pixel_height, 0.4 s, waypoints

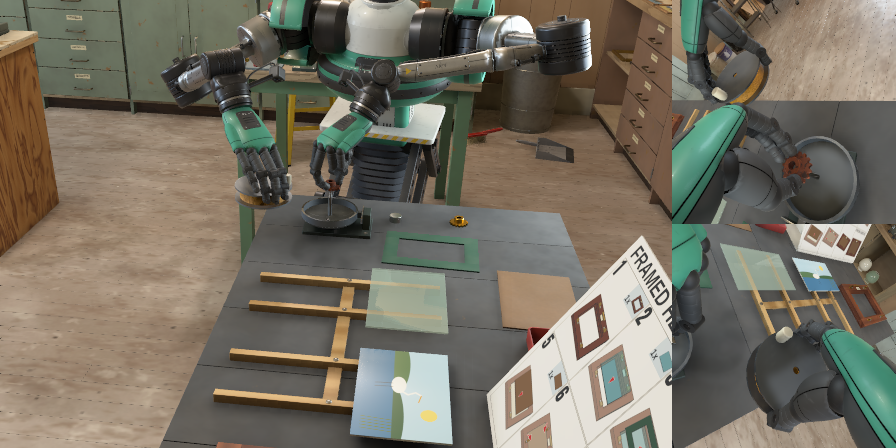R -124 511 1161, -2 100 3, 56 3 -83, 92, tips 9 19 127, 21 126 111, 3 126 114, -13 123 111, -29 118 91. L 6 539 1250, -2 100 0, 81 2 59, 19, tips 15 -30 124, 24 -63 126, 6 -65 125, -10 -43 56, -22 -41 51. Base. Camera 644, 1 45 89, 100 -3 0

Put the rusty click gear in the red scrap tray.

R259182133500500500485t501516499i499494503m501495502r500499500 L377195120493473502486t502488497i499507498m500507497r500500500l501501500 B500500500
